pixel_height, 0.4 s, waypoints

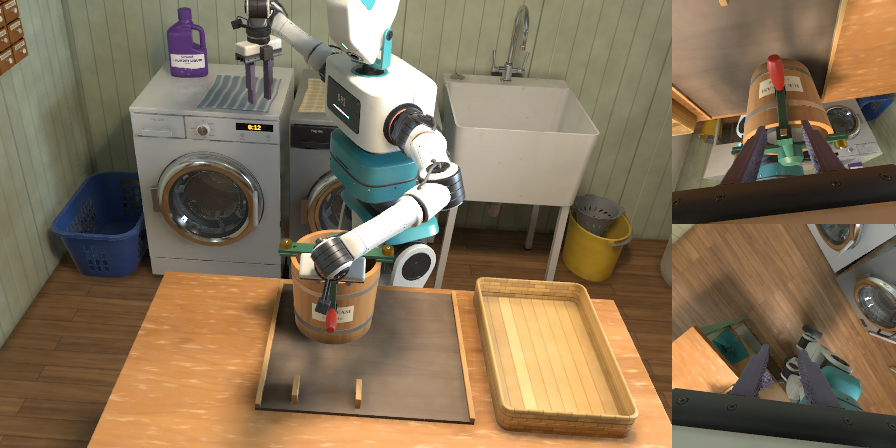R -192 746 1811, 0 100 0, 73 0 68, 46. L 31 897 1155, 4 72 69, -100 0 6, 55. Base. Camera 1139, 2 55 84, 100 -4 0

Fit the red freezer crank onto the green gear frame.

R259096392 L333275253500500500505 B500500500
